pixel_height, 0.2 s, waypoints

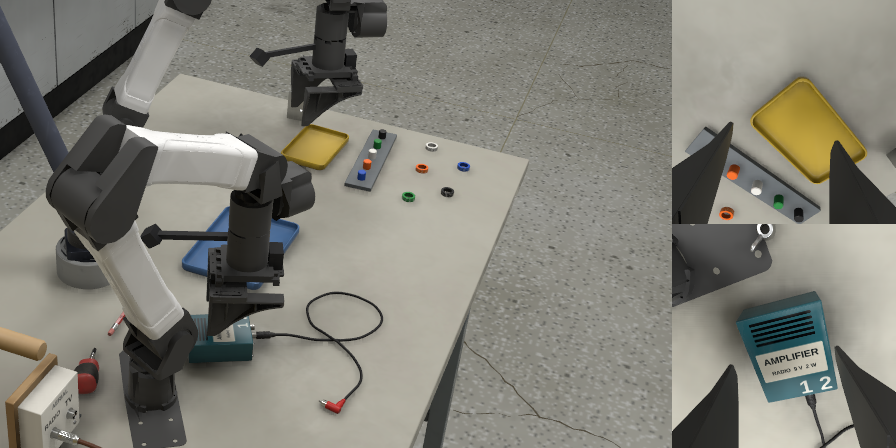R -82 983 1253, -1 100 -1, -11 0 99, 75. L 25 944 1807, 0 100 -4, -27 4 96, 75. Camera 1052, 5 55 84, 100 -10 0

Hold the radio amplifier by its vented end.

R211311069500500500500
